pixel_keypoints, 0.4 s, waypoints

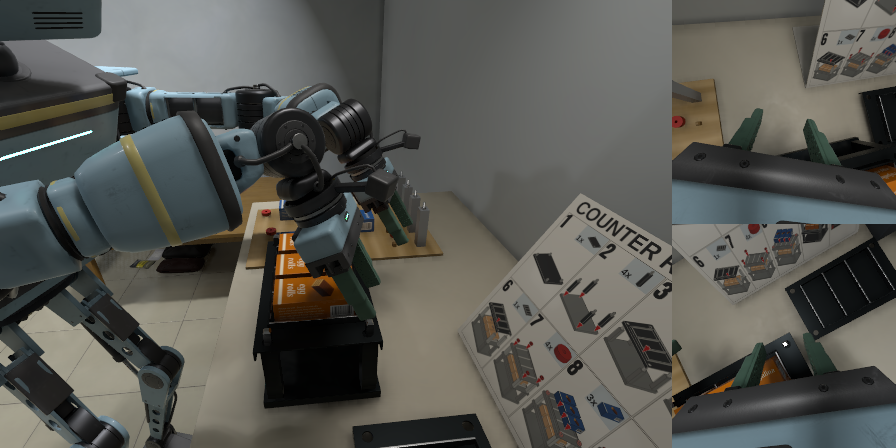R 40 87 451, 46 82 34, -20 47 -86, 53. L 122 8 646, 52 81 27, -29 47 -84, 58. Base. Camera 1307, -2 -88 -48

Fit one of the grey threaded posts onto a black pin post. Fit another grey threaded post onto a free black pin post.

R500497571555581533544634545 L540426515571524509577494506 B500500500
